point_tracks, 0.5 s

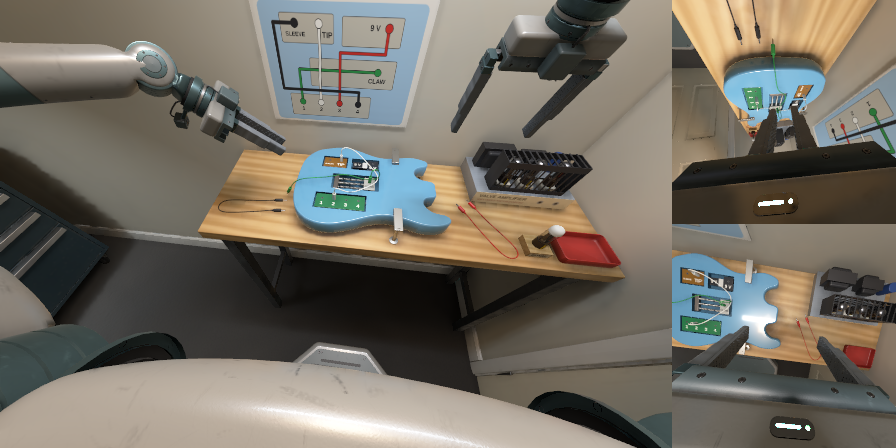R 308 -191 445, 3 40 92, 99 10 -7, 128. L -142 -199 570, 72 28 64, -13 -84 52, 26. Base. Camera 534, 0 -58 -82
0: (541.2, 61.1, 0.335)
1: (453.0, 122.8, 0.451)
2: (531.6, 128.1, 0.440)
10: (229.9, 115.6, 0.493)
11: (278.3, 137.7, 0.582)
12: (278.3, 149.8, 0.558)
base: (0.000, 0.000, 0.000)

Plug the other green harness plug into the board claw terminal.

0: (541.6, 61.0, 0.335)
1: (453.2, 122.7, 0.451)
2: (531.8, 128.1, 0.440)
10: (252.2, 139.2, 0.576)
11: (285.7, 167.7, 0.666)
12: (280.7, 178.6, 0.639)
